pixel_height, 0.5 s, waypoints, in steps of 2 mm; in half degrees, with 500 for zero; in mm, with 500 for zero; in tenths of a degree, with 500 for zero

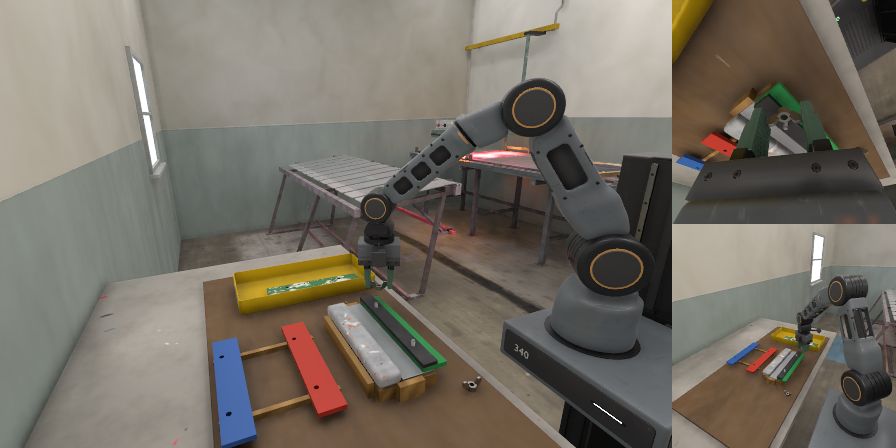R 91 387 772, 1 100 1, 99 0 -13, 40. Base. Camera 1404, -1 30 95, 100 3 0

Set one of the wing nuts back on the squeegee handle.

R375288509499525500495 B500500500
